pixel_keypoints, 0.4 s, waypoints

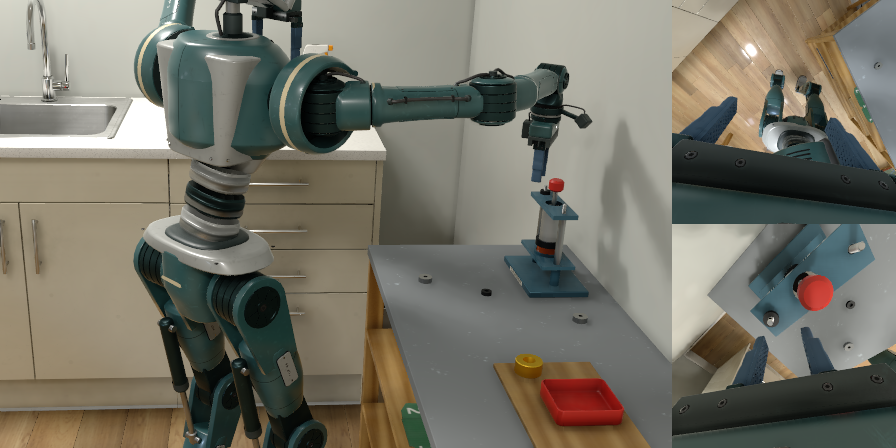R 443 -111 1961, -4 94 35, -38 31 -87, 42. L -132 -381 1986, -3 93 36, 72 27 -64, 110. Base. Camera 1626, 4 -93 -36

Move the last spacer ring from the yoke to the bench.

R715345504711420504706431504 L440160500 B500500500
